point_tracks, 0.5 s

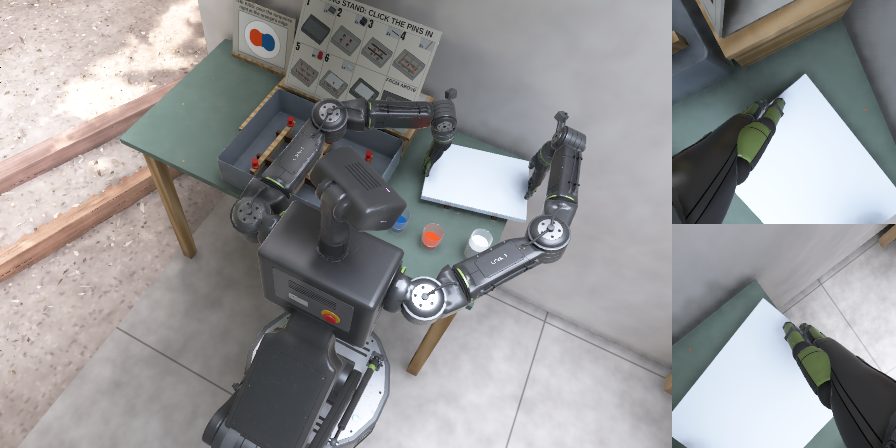R 503 -156 1463, -77 9 63, 60 45 66, 33, tips 55 104 74, 27 147 92, 4 155 99, -18 148 94, -39 121 88. L 359 -189 1475, 74 45 50, 62 -14 -78, 33, tips 56 -103 74, 27 -147 92, 4 -156 98, -18 -148 93, -40 -123 85. Base. Camera 2002, 6 -55 -84
0: (549.9, 162.8, 1.387)
1: (503.7, 164.9, 1.445)
2: (510.4, 174.2, 1.480)
3: (0.055, 0.104, 0.074)
4: (0.027, 0.147, 0.092)
5: (0.004, 0.155, 0.099)
6: (-0.018, 0.148, 0.094)
7: (-0.039, 0.121, 0.088)
10: (430.8, 136.8, 1.414)
11: (464.3, 156.5, 1.454)
12: (449.8, 160.8, 1.495)
13: (0.056, -0.103, 0.074)
14: (0.027, -0.147, 0.092)
15: (0.004, -0.156, 0.098)
16: (-0.018, -0.148, 0.093)
17: (-0.040, -0.123, 0.085)
base: (0.000, 0.000, 0.000)

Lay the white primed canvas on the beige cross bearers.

0: (551.3, 157.8, 1.370)
1: (505.4, 161.1, 1.432)
2: (509.9, 168.0, 1.457)
3: (0.056, 0.103, 0.074)
4: (0.027, 0.139, 0.102)
5: (0.005, 0.150, 0.105)
6: (-0.018, 0.141, 0.101)
7: (-0.040, 0.123, 0.084)
10: (433.3, 132.5, 1.396)
11: (465.5, 153.0, 1.439)
12: (455.4, 156.3, 1.468)
13: (0.056, -0.104, 0.074)
14: (0.027, -0.139, 0.101)
15: (0.004, -0.151, 0.105)
16: (-0.018, -0.141, 0.101)
17: (-0.039, -0.123, 0.085)
